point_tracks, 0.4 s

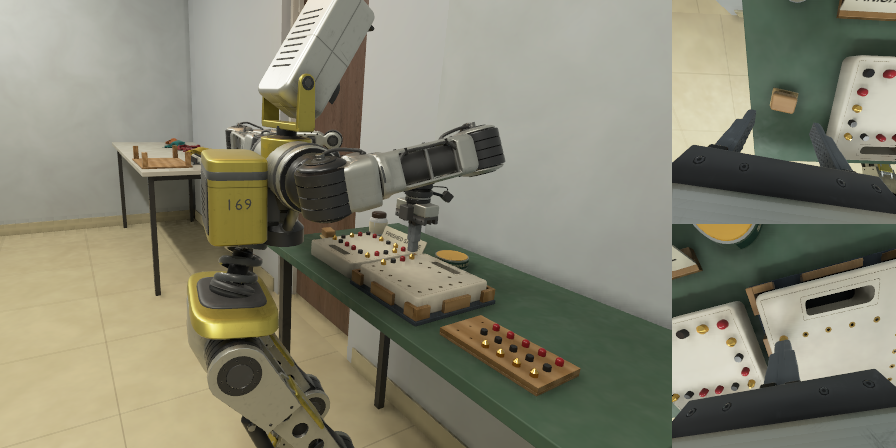R 200 59 1140, -6 96 26, 52 25 -82, 0. L -20 -65 1438, -5 96 27, 35 27 -90, 76. Base. Camera 429, 5 -96 -27
0: (416.7, 200.8, 1.108)
1: (409.3, 244.6, 1.148)
2: (414.4, 246.9, 1.132)
10: (330.6, 166.8, 1.406)
11: (334.0, 206.6, 1.395)
12: (324.2, 200.0, 1.481)
base: (0.000, 0.000, 0.000)

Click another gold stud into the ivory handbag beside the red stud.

0: (416.0, 207.9, 1.113)
1: (408.7, 251.3, 1.153)
2: (413.8, 253.7, 1.136)
10: (330.6, 166.7, 1.406)
11: (334.0, 206.6, 1.395)
12: (324.1, 200.0, 1.481)
